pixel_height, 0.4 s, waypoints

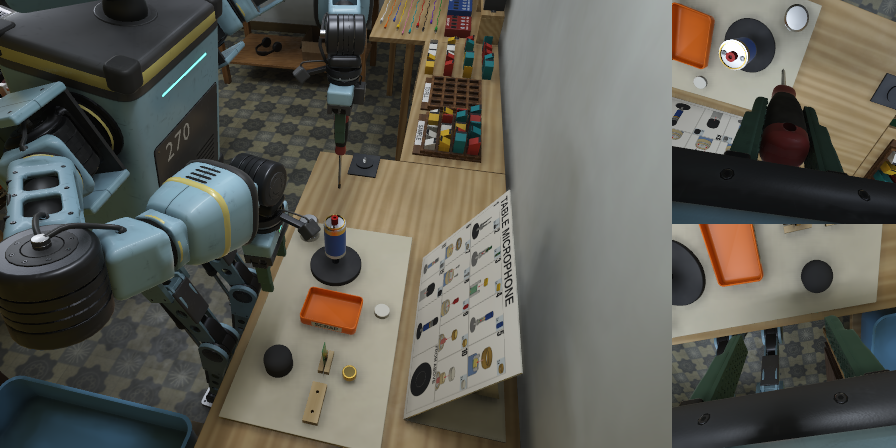R -124 637 521, 1 100 0, -18 0 -98, 74. L 2 544 819, -4 100 -2, 14 3 99, 31. Base. Camera 889, -1 71 70, 100 2 0

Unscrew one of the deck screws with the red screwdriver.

R272270252499504502500 L342140356500570493469 B500500500
